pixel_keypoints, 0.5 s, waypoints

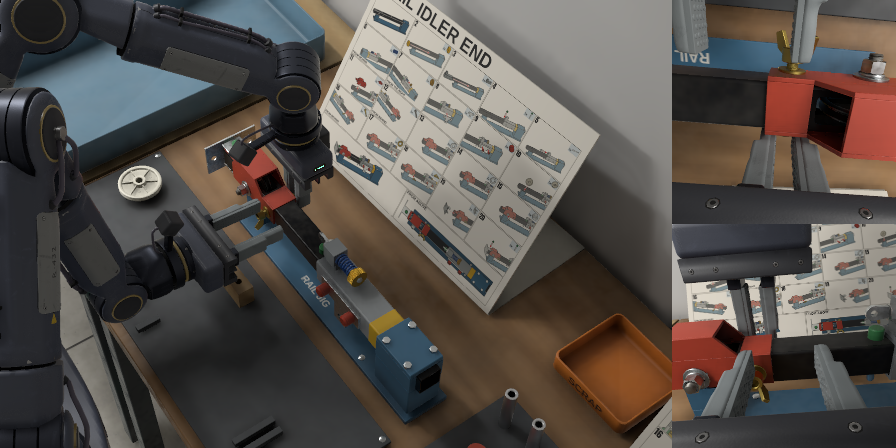R -100 -3 1433, 82 -38 43, 57 64 -52, 48. L -53 -42 1486, 0 63 78, -57 -64 52, 12. Base. Camera 1206, 0 -63 -78

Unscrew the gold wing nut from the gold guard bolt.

R349566525415497520435532527 L459366500458447498466461502 B500500500
